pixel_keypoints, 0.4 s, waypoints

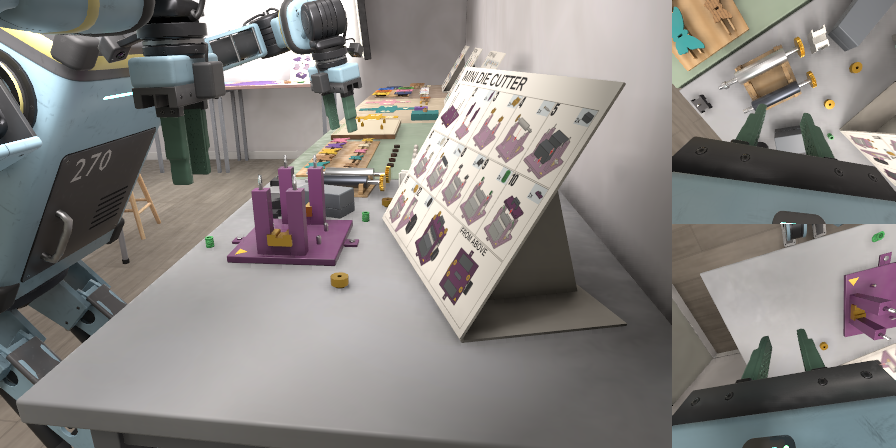R -162 -62 579, 5 94 33, 18 -33 92, 37. L 14 -206 1071, 19 89 42, 60 24 -76, 49. Base. Camera 311, -4 -94 -33

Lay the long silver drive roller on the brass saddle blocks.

R340249500 L507271562513360545511352554 B500500500
